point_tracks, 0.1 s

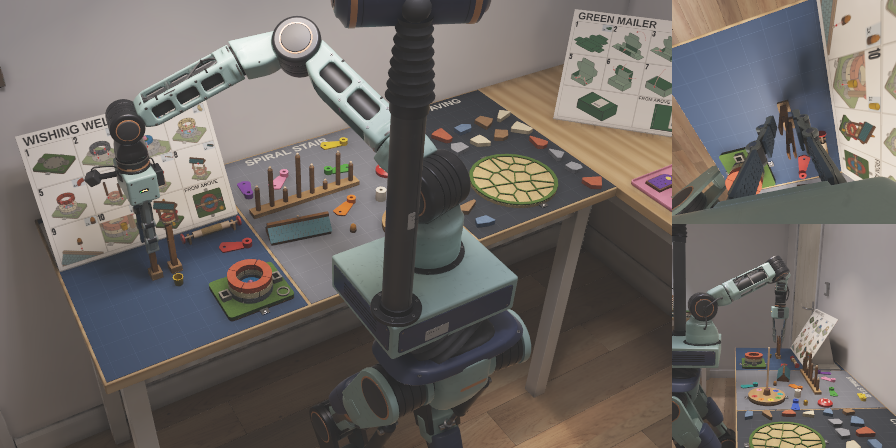R -391 29 1656, 1 78 62, -48 -55 69, 30. Base. Camera 1957, 0 -78 -62
0: (138.1, 190.3, 1.581)
1: (151.2, 243.6, 1.639)
2: (143.7, 230.3, 1.673)
base: (0.000, 0.000, 0.000)

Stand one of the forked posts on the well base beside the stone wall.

0: (139.6, 197.2, 1.591)
1: (152.4, 249.9, 1.649)
2: (144.9, 236.5, 1.683)
